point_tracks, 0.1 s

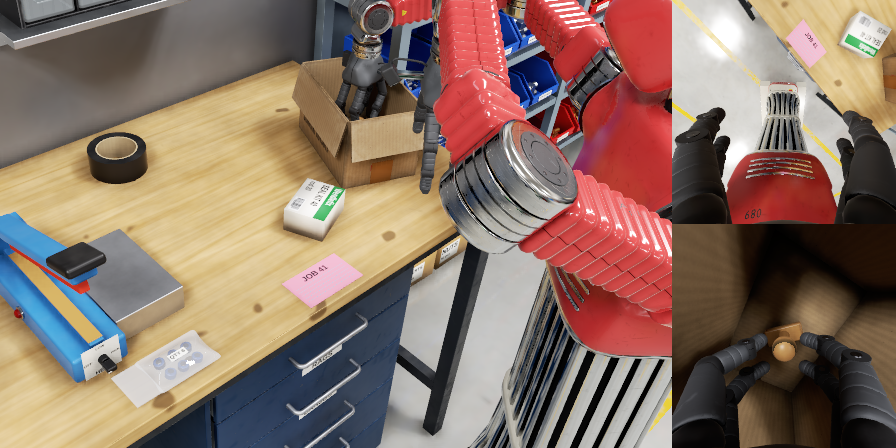R 50 -228 1615, -8 77 63, -60 47 -64, 36, tips 19 -26 147, 18 26 147, -18 26 147, -18 -25 146. L 140 -100 1080, -7 77 63, 1 -63 77, 126, tips 18 74 147, 18 -74 147, -18 -74 147, -18 74 147. Camera 928, 7 -77 -63
0: (364.0, 64.7, 1.539)
1: (366.0, 110.7, 1.633)
2: (350.7, 120.7, 1.597)
3: (0.019, -0.026, 0.147)
4: (0.018, 0.026, 0.147)
5: (-0.018, 0.026, 0.147)
6: (-0.018, -0.025, 0.146)
10: (447.7, 77.6, 1.004)
11: (429.4, 125.4, 1.137)
12: (438.3, 183.3, 1.024)
13: (0.018, 0.074, 0.147)
14: (0.018, -0.074, 0.147)
15: (-0.018, -0.074, 0.147)
16: (-0.018, 0.074, 0.147)

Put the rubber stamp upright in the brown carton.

0: (366.1, 45.0, 1.511)
1: (368.1, 92.9, 1.605)
2: (352.5, 102.8, 1.569)
5: (-0.018, 0.026, 0.146)
6: (-0.018, -0.026, 0.146)
10: (447.8, 77.6, 1.004)
11: (429.3, 125.4, 1.136)
12: (438.3, 183.4, 1.023)
